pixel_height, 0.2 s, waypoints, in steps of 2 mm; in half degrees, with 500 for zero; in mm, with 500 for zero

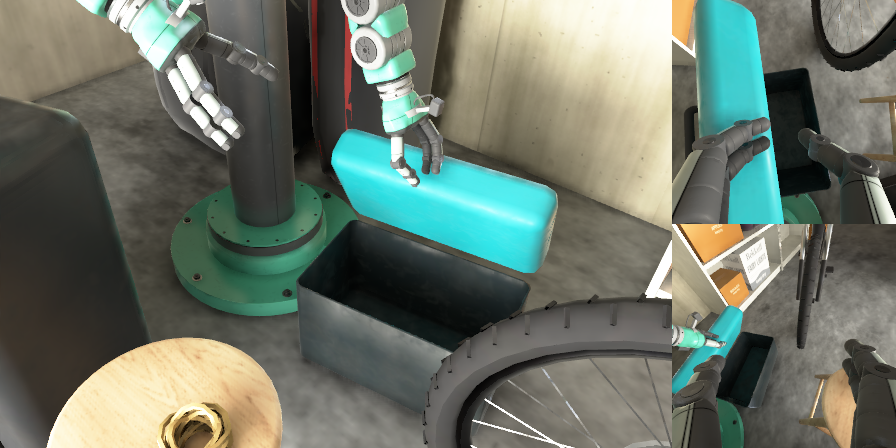R -104 326 634, 75 64 -15, -23 4 -97, 126, tips 0 -75 146, 12 74 147, -12 74 147. L 158 590 868, 34 90 -27, -67 3 -74, 30, tips 0 24 146, 12 -23 147, -12 -23 147. Camera 1114, 0 63 77, 100 0 0

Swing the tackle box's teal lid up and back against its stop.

R248098394 L402217231496485473501t500500500i500500500m500501500
